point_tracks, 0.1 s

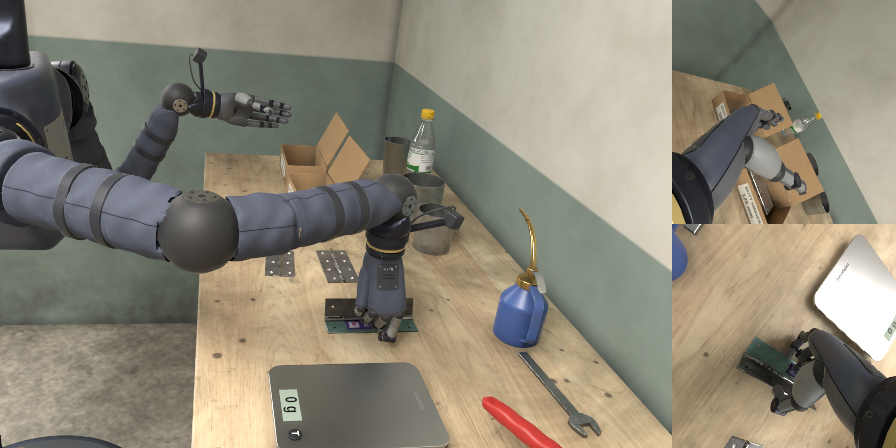R 70 149 1035, -18 49 85, 8 87 -48, 32, tips 15 14 112, 15 77 112, 6 45 66, -10 42 58, -22 40 53. L -133 -260 1438, 95 25 -19, -24 20 -95, 96, tips 15 12 123, 21 -106 124, 4 -106 125, -13 -107 122, -28 -104 102. Camera 572, 10 -91 -41
0: (396.7, 284.2, 0.932)
1: (375.8, 298.9, 1.047)
2: (379.3, 328.7, 1.022)
3: (0.015, 0.014, 0.112)
4: (0.015, 0.077, 0.112)
5: (0.006, 0.045, 0.066)
6: (-0.010, 0.042, 0.058)
7: (-0.022, 0.040, 0.053)
10: (228.9, 98.2, 1.460)
11: (268.3, 110.1, 1.383)
12: (285.0, 108.5, 1.493)
13: (0.015, 0.012, 0.123)
14: (0.021, -0.106, 0.124)
15: (0.004, -0.106, 0.125)
16: (-0.013, -0.107, 0.122)
17: (-0.028, -0.104, 0.102)

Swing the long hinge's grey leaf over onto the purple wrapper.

0: (396.8, 288.3, 0.932)
1: (375.7, 301.4, 1.047)
2: (378.9, 330.1, 1.024)
3: (0.015, 0.016, 0.112)
4: (0.016, 0.078, 0.112)
10: (229.4, 98.5, 1.461)
11: (268.9, 110.4, 1.383)
12: (285.5, 108.9, 1.493)
